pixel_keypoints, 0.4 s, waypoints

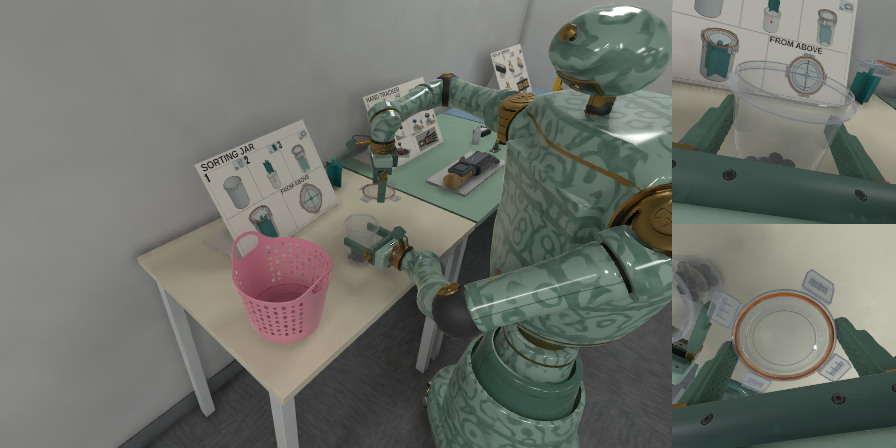R 124 -101 1128, -1 83 56, -4 -56 83, 96. L 66 29 1059, -73 -39 56, 68 -41 61, 86. Base. Camera 1483, 1 -82 -57

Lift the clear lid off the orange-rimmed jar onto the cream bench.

R542431553542498557538471544 L558542500534503498511526502 B500500500
